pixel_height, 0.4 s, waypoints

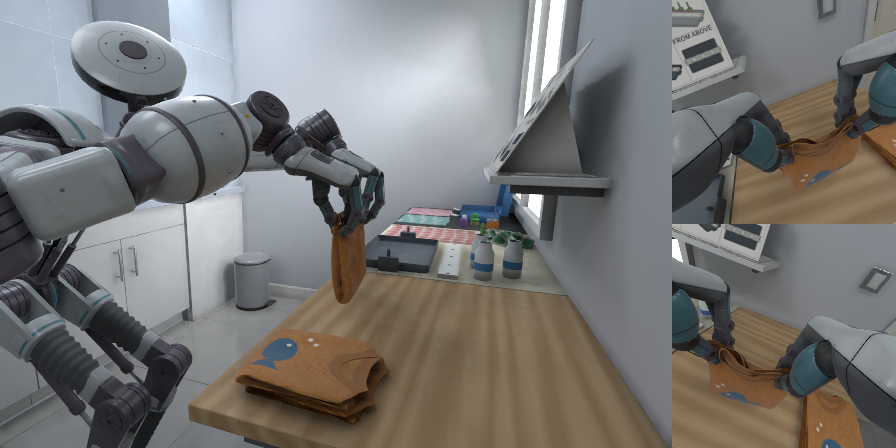R 18 145 741, 18 96 21, 94 -10 -33, 0, tips 21 41 154, 30 61 154, 6 60 155. L 59 146 861, 1 96 -27, -94 10 33, 1, tips 22 -42 154, 31 -64 155, 6 -64 155. Base. Camera 358, 0 19 98, 100 -1 0

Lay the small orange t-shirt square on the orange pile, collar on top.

R294235218503497510500t505540484i498478489m501489494 L321222217503497510499t503460483i497526488m501512494 B500500500
